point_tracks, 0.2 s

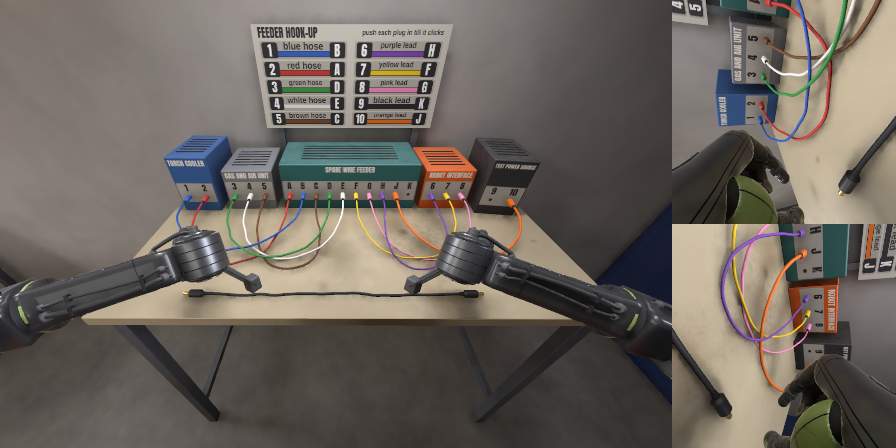R 316 101 551, 70 55 45, 0 -63 78, 16, tips 15 25 124, 16 69 126, 6 43 74, -10 40 66, -21 39 59. L -327 97 552, -71 55 44, 0 63 -78, 15, tips 15 -25 124, 15 -68 125, 6 -43 74, -10 -40 66, -21 -40 59. Base. Camera 517, 0 -79 -62
0: (452.4, 240.5, 0.498)
1: (483.4, 275.8, 0.537)
2: (476.1, 263.1, 0.565)
3: (0.015, 0.025, 0.124)
4: (0.016, 0.069, 0.126)
5: (0.006, 0.043, 0.074)
6: (-0.010, 0.040, 0.066)
7: (-0.021, 0.039, 0.059)
10: (212.1, 238.7, 0.499)
11: (181.3, 273.7, 0.538)
12: (188.7, 261.3, 0.566)
13: (0.015, -0.025, 0.124)
14: (0.015, -0.068, 0.125)
15: (0.006, -0.043, 0.074)
16: (-0.010, -0.040, 0.066)
17: (-0.021, -0.040, 0.059)
base: (0.000, 0.000, 0.000)

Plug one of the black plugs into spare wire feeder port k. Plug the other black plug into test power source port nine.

0: (446.8, 252.8, 0.520)
1: (477.0, 285.8, 0.559)
2: (470.3, 273.2, 0.587)
3: (0.016, 0.024, 0.124)
4: (0.016, 0.070, 0.126)
5: (0.006, 0.044, 0.074)
10: (217.4, 251.4, 0.522)
11: (187.5, 284.1, 0.561)
12: (194.4, 271.8, 0.589)
15: (0.006, -0.043, 0.075)
16: (-0.010, -0.040, 0.065)
